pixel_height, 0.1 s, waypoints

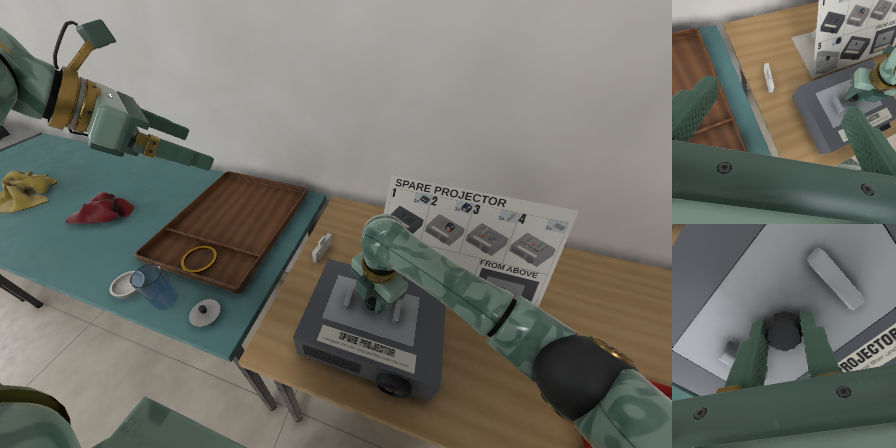R 82 549 311, 0 100 0, 62 0 -79, 29. L -229 212 393, 60 65 46, 61 -1 -79, 110. Base. Camera 670, 0 70 71, 100 0 0

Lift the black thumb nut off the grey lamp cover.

R372301123500415500471 L189145457500500500500 B500500500
